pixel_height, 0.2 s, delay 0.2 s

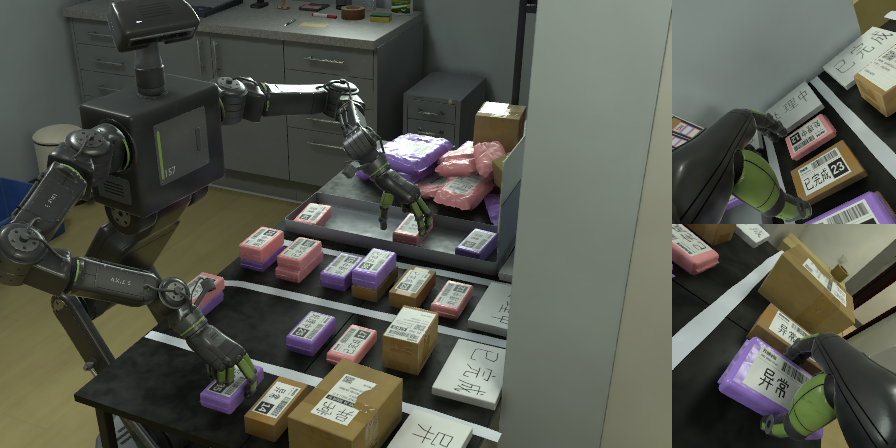R -225 1029 1334, 7 100 -3, 89 -7 -44, 65, tips 15 7 125, 24 87 125, 6 87 125, -10 43 56, -22 42 51. L 145 890 1747, 7 100 -3, -90 8 44, 84, tips 15 3 124, 24 -96 126, 7 -97 125, -10 -40 66, -21 -39 60. Base. Camera 1073, -1 45 89, 100 2 0

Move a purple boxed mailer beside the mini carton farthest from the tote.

R240395024500500500485t502535494i499482499m499482497r500500500l501500500 L402227182500500500501t500501500i500500500m500500500r500500500l500500500
